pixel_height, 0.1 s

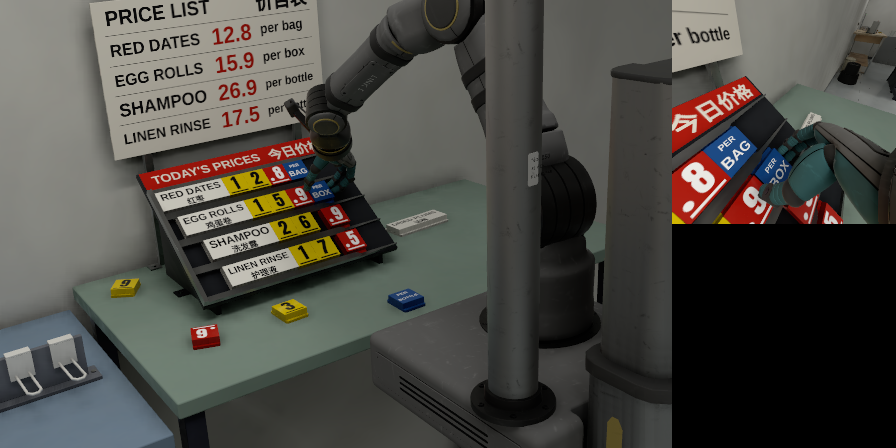R -56 443 1419, -51 80 33, 74 21 64, 43, tips 14 11 104, 18 66 105, 4 67 105. Base. Camera 574, -2 34 94, 100 7 0

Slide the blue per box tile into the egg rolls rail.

R311187132500499501507t499497500i500504500m500504500 B500500500
